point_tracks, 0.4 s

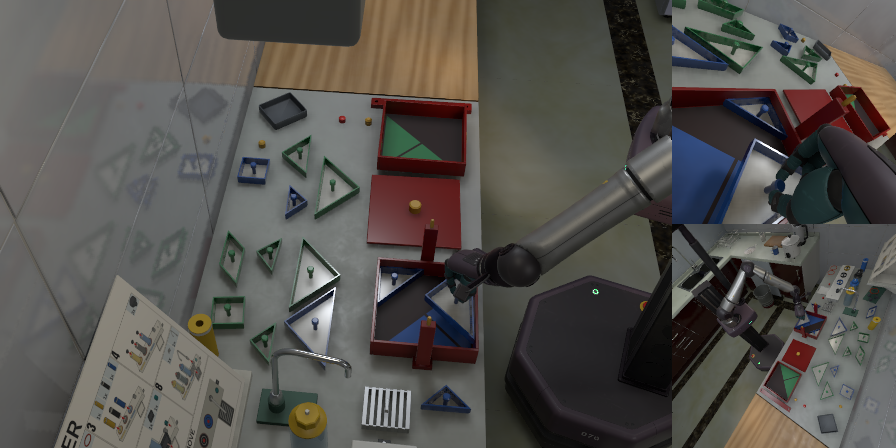R 246 139 1551, 1 65 76, -55 -64 54, 3, tips 15 34 124, 16 59 125, 7 45 63, -10 43 56, -22 42 51. Base. Camera 1363, 0 -65 -76
0: (464.1, 255.4, 1.459)
1: (460.5, 295.8, 1.545)
2: (453.2, 287.9, 1.557)
3: (0.015, 0.034, 0.124)
4: (0.016, 0.059, 0.125)
5: (0.007, 0.045, 0.063)
6: (-0.010, 0.043, 0.056)
7: (-0.022, 0.042, 0.051)
base: (0.000, 0.000, 0.000)

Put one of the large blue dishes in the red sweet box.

0: (465.6, 261.4, 1.473)
1: (461.4, 300.6, 1.559)
2: (455.3, 293.8, 1.570)
3: (0.015, 0.042, 0.122)
4: (0.017, 0.051, 0.123)
6: (-0.010, 0.044, 0.055)
